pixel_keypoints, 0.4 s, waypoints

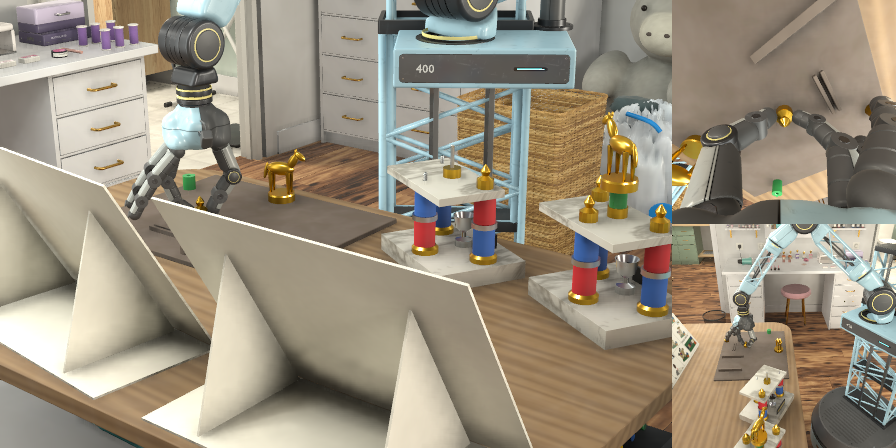R -232 -36 1921, 1 94 34, -97 9 -23, 19, tips 0 -22 175, 30 114 165, 0 21 178, -30 114 165. Camera 659, -2 -94 -34

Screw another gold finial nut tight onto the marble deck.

R360347495371447495357449496t500514495i500487508m500478491r500487508
